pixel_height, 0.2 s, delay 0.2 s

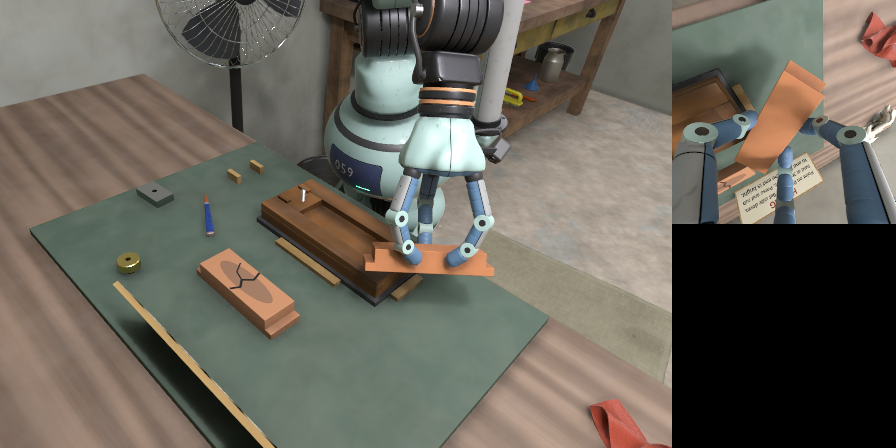R 136 363 432, 1 90 -43, -3 -43 -90, 45, tips 0 -41 147, 21 14 145, -21 14 145. Base. Camera 468, 5 61 79, 100 -7 0

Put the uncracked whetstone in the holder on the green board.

R386217112501530492485t500528491i493480493m506480493
